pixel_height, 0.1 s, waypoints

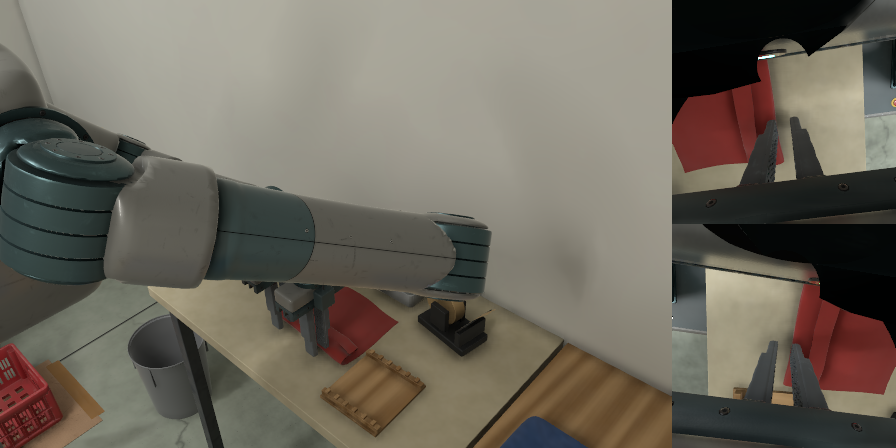R -90 889 855, 0 100 0, 72 0 69, 18. L -160 889 931, -1 100 0, -72 -1 -69, 18. Base. Camera 916, -4 58 81, 100 6 0

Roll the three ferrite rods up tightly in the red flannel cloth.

R321341026500500500500 L286314027500500500501 B500499500
